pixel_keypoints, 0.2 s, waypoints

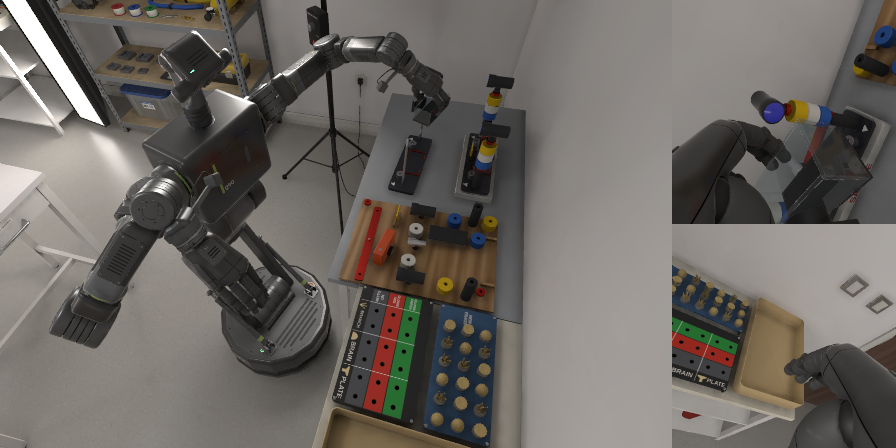R -186 117 776, 5 62 79, 84 40 -36, 96, tips 15 -12 123, 21 106 124, 4 106 125, -13 107 122, -28 104 102. L 298 -387 1265, 32 24 92, -80 -45 40, 66, tips 13 -7 124, 24 -88 126, 6 -88 125, -10 -43 56, -22 -42 51. Base. Camera 1126, -5 -61 -79

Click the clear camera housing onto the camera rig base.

R388536499382569500427609500 L584281554574308546595314559t506449485i498528496m499528493r500500500l501501501 B500500500
